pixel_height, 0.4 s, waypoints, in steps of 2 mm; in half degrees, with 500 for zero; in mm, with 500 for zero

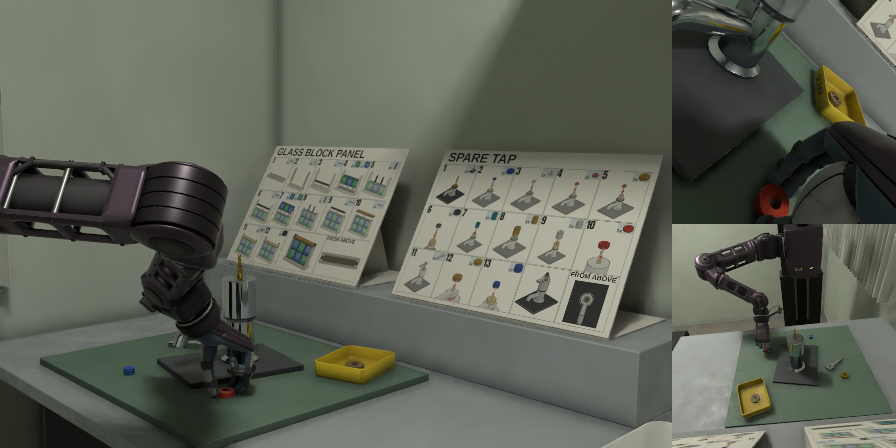R -161 375 1126, 0 100 0, 75 1 66, 21, tips 12 21 104, 20 55 105, 5 55 105, -8 34 54, -18 33 49. Camera 1202, 0 11 99, 100 -1 0

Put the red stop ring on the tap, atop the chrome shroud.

R226349440500500500484t501514496i499492498m500494498r500500497l501500498
